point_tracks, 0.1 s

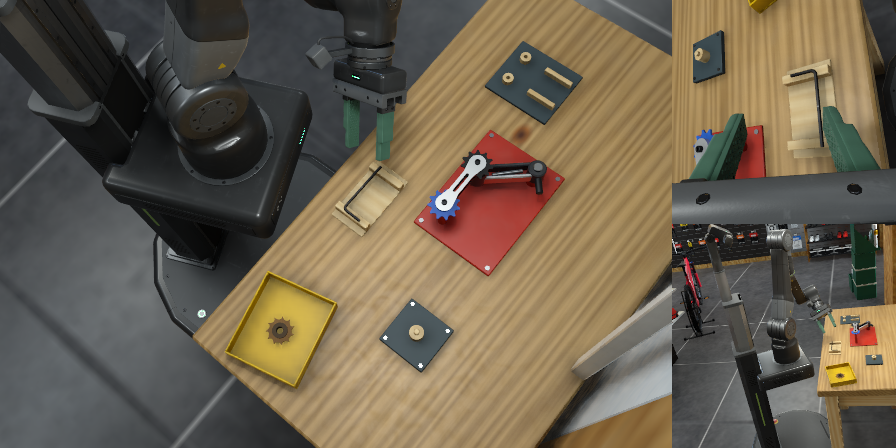R 46 -118 1102, -1 90 44, -62 -35 70, 60. Camera 1109, -9 -34 -94
0: (368.4, 64.2, 1.049)
1: (384.0, 151.6, 1.074)
2: (349.2, 137.0, 1.130)

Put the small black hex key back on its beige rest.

0: (378.0, 43.6, 1.022)
1: (393.7, 133.8, 1.047)
2: (357.5, 119.9, 1.103)
